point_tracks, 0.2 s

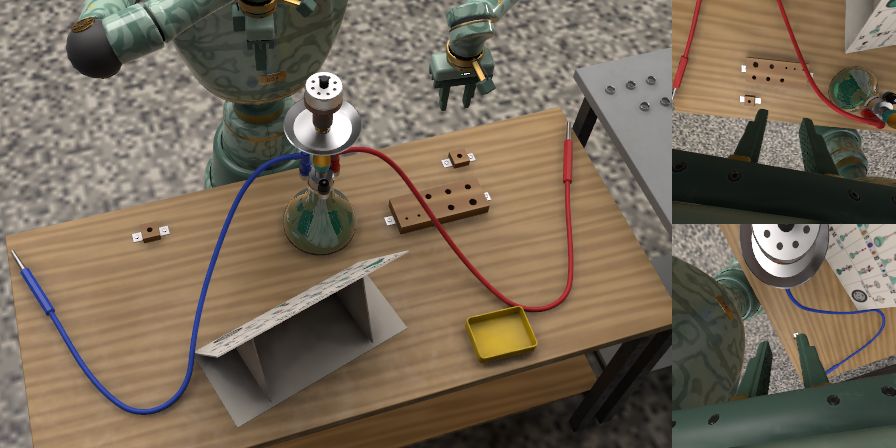R -137 -305 1604, -4 55 83, 10 83 -55, 29. L 232 -239 1726, -2 54 84, -98 14 -11, 36. Base. Camera 1719, 3 -55 -84
0: (257.3, 5.3, 1.505)
1: (258.9, 45.7, 1.618)
2: (260.3, 65.1, 1.591)
10: (462.4, 58.0, 1.626)
11: (439.9, 102.6, 1.723)
12: (467.6, 99.1, 1.730)
base: (0.000, 0.000, 0.000)

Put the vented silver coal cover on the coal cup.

done
